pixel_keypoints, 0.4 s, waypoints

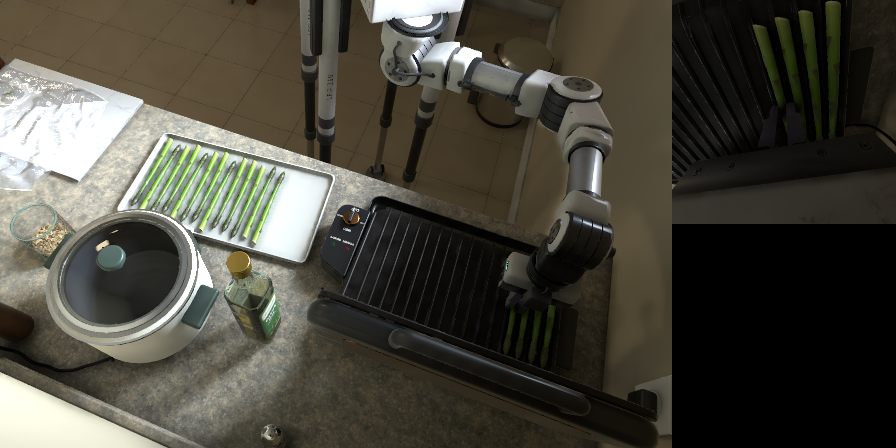R 322 142 807, -5 53 84, 94 31 -14, 9. Base. Camera 1756, 3 -49 -87

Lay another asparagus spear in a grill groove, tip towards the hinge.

R706570494668610496687619495 B499500500
